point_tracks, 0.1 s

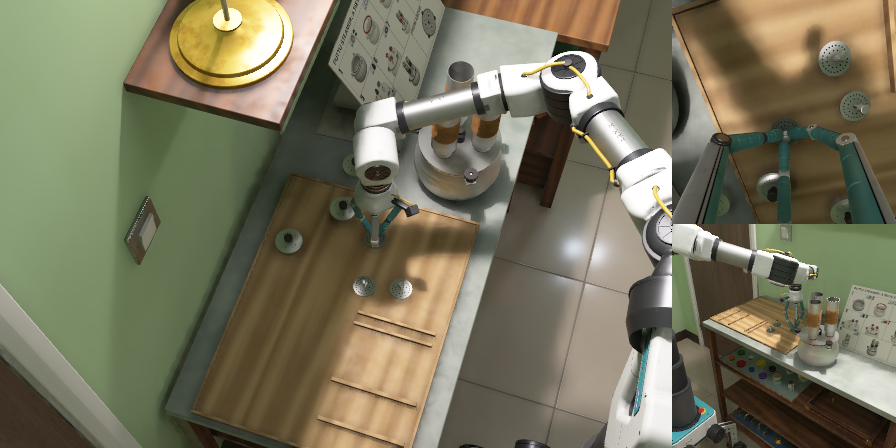R 83 17 1926, 4 47 88, -90 40 -17, 7, tips 0 -7 199, 10 6 199, -8 5 199. Base. Camera 1747, -4 -47 -88
0: (375.2, 202.4, 1.821)
1: (381.1, 228.6, 1.929)
2: (369.5, 233.8, 1.924)
3: (0.000, -0.007, 0.199)
4: (0.010, 0.006, 0.199)
5: (-0.008, 0.005, 0.199)
base: (0.000, 0.000, 0.000)

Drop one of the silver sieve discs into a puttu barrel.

0: (375.2, 199.2, 1.811)
1: (379.7, 226.4, 1.918)
2: (370.9, 230.3, 1.915)
3: (0.000, 0.003, 0.195)
4: (-0.004, -0.002, 0.193)
5: (0.006, -0.004, 0.193)
